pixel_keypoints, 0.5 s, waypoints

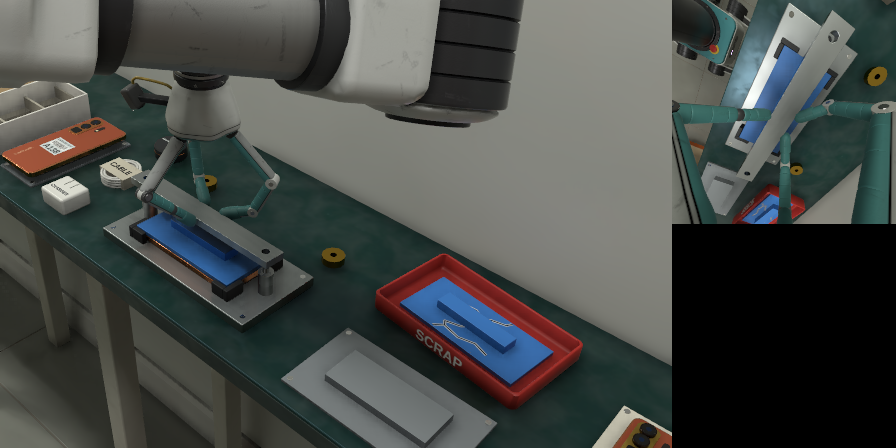R -158 7 968, -6 81 58, 66 -41 63, 32, tips 0 -25 167, 18 12 166, -18 12 166. Base. Camera 623, 6 -81 -58

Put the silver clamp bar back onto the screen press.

R367393505361527511384507501t500506498i497497498m502497498 B500500500
